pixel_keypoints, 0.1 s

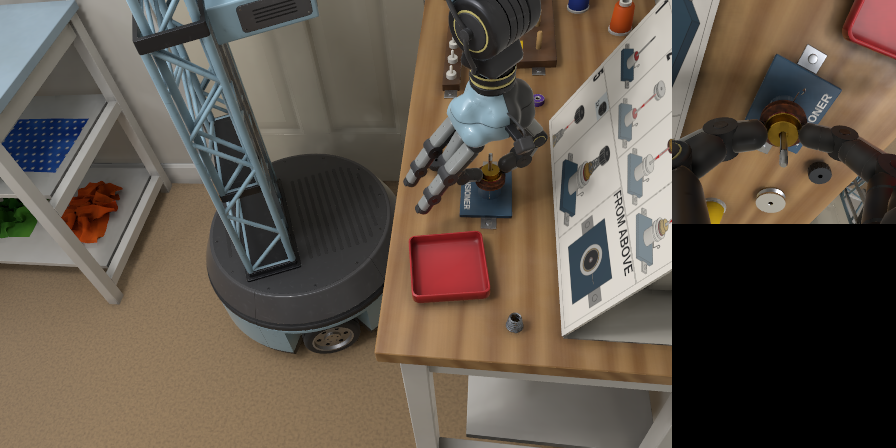R 239 -79 950, 17 62 76, -95 30 -3, 26, tips 0 -26 158, 30 119 161, 0 23 160, -30 118 163. Camera 767, -17 -62 -76

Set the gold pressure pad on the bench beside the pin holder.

R653334500662417499643426500t500504499i500492506m500492497r500492506
